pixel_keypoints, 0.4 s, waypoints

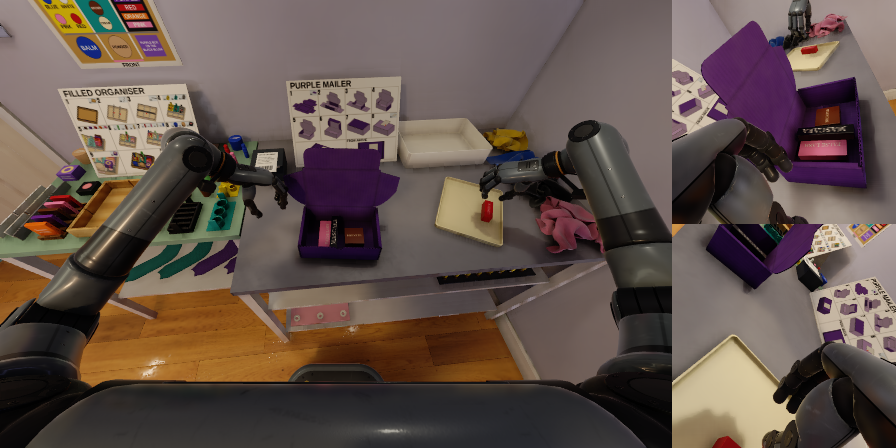R 474 -87 668, 7 44 89, -92 -31 22, 29, tips 17 24 124, 25 69 125, 6 69 125, -15 69 121. L -173 -43 587, 9 71 70, -84 44 -33, 47, tips 17 -15 123, 26 -78 124, 6 -79 125, -15 -79 121. Base. Head 0 53. Camera 591, 0 -61 -80

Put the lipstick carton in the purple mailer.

R683429565668468555648460558t500500500i500500500m500499500r500500500 L418414500t500500500i500500500r500500500 B500500500
